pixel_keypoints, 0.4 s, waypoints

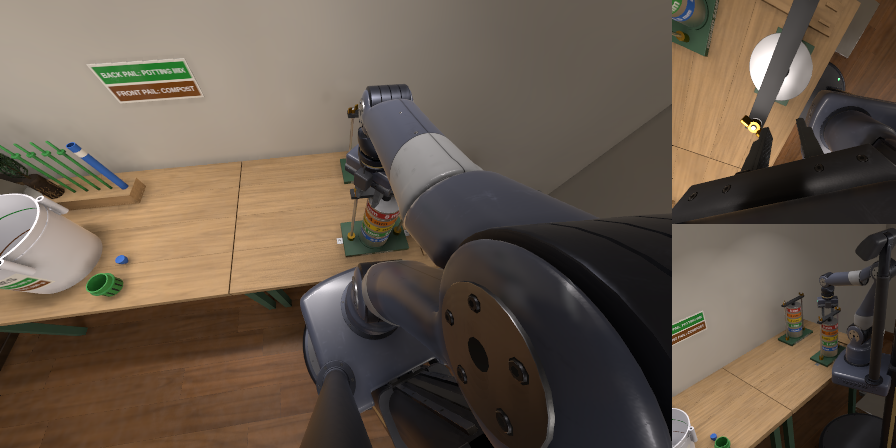R 76 -65 540, 0 48 88, 76 57 -32, 37. Base. Head -23 61. Camera 1555, 0 -49 -87

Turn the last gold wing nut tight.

R527390526510440516534453526 B500500500
